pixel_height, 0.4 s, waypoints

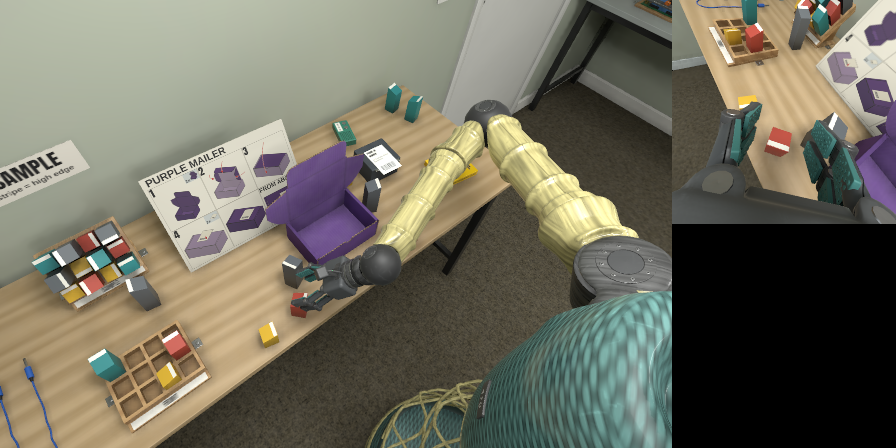R -41 899 411, -71 70 6, 9 0 100, 66. Base. Camera 1053, 3 83 56, 100 -4 0

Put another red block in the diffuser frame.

R296295099500508499500 B500500500
